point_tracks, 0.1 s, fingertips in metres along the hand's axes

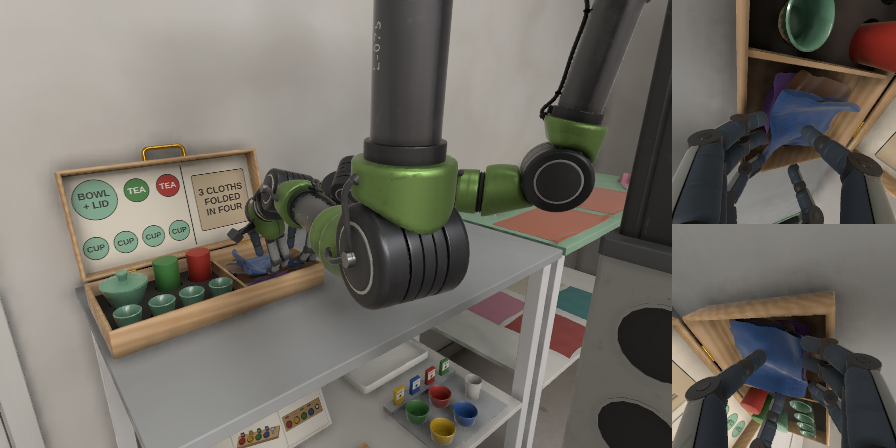R -89 59 952, -39 81 44, 49 58 -65, 37, tips 0 -28 145, 12 26 146, -12 26 146. L -147 72 903, -9 73 67, -66 -55 51, 37, tips 0 28 145, 12 -27 147, -12 -26 147. Base. Camera 1290, -1 -95 -32
0: (315.0, 204.8, 0.900)
1: (290.0, 241.5, 0.971)
2: (300.8, 257.3, 0.934)
3 thumb: (0.000, -0.028, 0.145)
4 index: (0.012, 0.026, 0.146)
5 middle: (-0.012, 0.026, 0.146)
10: (264.7, 214.8, 0.822)
11: (258.3, 249.1, 0.917)
12: (273.7, 265.0, 0.888)
13 thumb: (0.000, 0.028, 0.145)
14 index: (0.012, -0.027, 0.147)
15 middle: (-0.012, -0.026, 0.147)
base: (0.000, 0.000, 0.000)

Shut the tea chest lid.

0: (318.2, 199.5, 0.898)
1: (293.0, 236.7, 0.968)
2: (303.9, 252.3, 0.931)
10: (263.3, 210.5, 0.814)
11: (257.0, 245.6, 0.910)
12: (272.6, 261.4, 0.881)
15 middle: (-0.012, -0.027, 0.147)
